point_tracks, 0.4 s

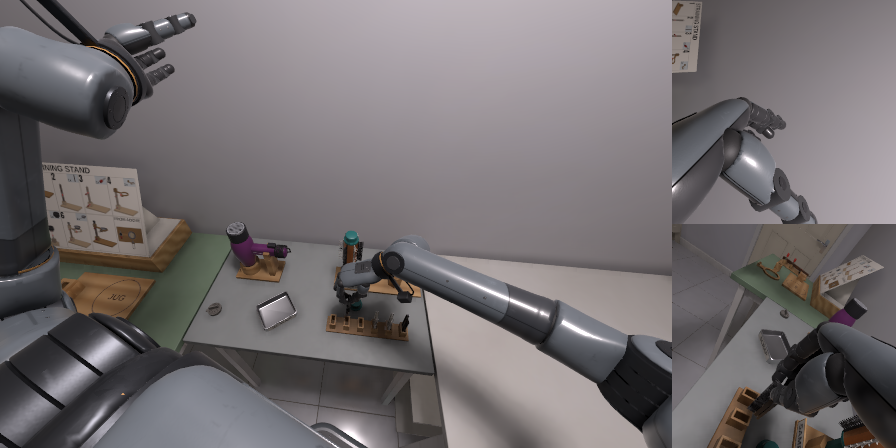R 34 198 642, -11 75 65, -98 -19 5, 1, tips 17 38 124, 24 57 125, 6 55 125, -13 40 60. L -261 -291 373, 42 -75 51, 83 10 -55, 96, tips 17 13 122, 29 -106 123, 6 -107 125, -18 -107 121. Base. Camera 759, 0 -71 -70
0: (355.4, 269.2, 0.564)
1: (351.8, 298.4, 0.641)
2: (343.9, 296.7, 0.642)
3: (0.017, 0.038, 0.124)
4: (0.024, 0.057, 0.125)
5: (0.006, 0.055, 0.125)
6: (-0.013, 0.040, 0.060)
10: (93.7, 67.2, 0.312)
11: (184.4, 20.8, 0.341)
12: (150.8, 45.9, 0.405)
13: (0.017, 0.013, 0.122)
14: (0.029, -0.106, 0.123)
15: (0.006, -0.107, 0.125)
16: (-0.018, -0.107, 0.121)
base: (0.000, 0.000, 0.000)

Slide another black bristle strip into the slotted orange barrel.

0: (361.1, 246.3, 0.530)
1: (354.1, 278.8, 0.610)
2: (347.9, 274.0, 0.618)
3: (0.017, 0.046, 0.121)
4: (0.024, 0.053, 0.123)
5: (0.006, 0.051, 0.123)
6: (-0.013, 0.041, 0.058)
10: (93.6, 66.9, 0.311)
11: (184.5, 20.6, 0.340)
12: (150.7, 45.7, 0.404)
